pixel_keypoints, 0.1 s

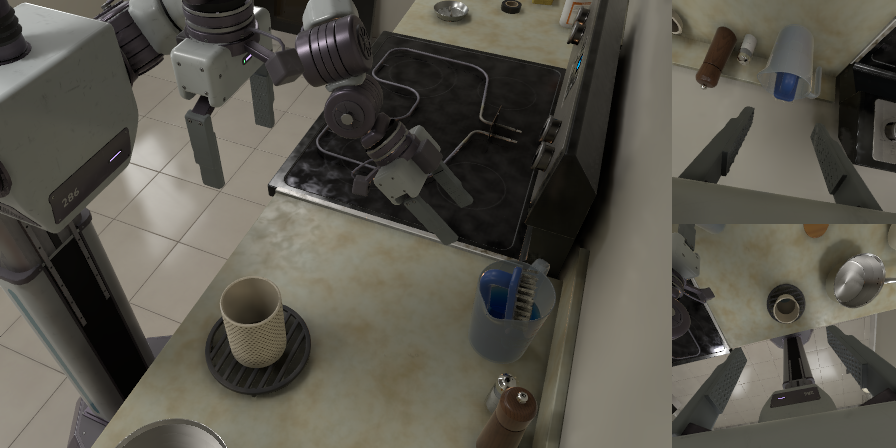R -108 -90 623, 0 68 73, -40 67 -63, 104. L 178 -7 818, 68 68 29, 41 -67 62, 72. Camera 853, 0 -68 -73

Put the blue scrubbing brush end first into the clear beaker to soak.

done
